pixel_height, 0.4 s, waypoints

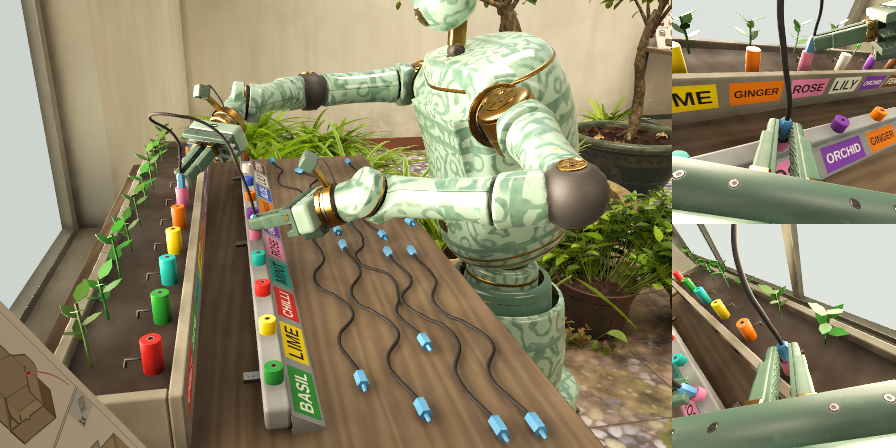R -269 314 1023, -43 47 -77, -87 0 49, 12. L -126 370 930, -89 33 31, 33 1 94, 13. Base. Camera 437, 0 37 93, 100 -1 0

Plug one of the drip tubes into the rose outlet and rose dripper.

R186183102505500497488 L259220068500500500487 B500500500
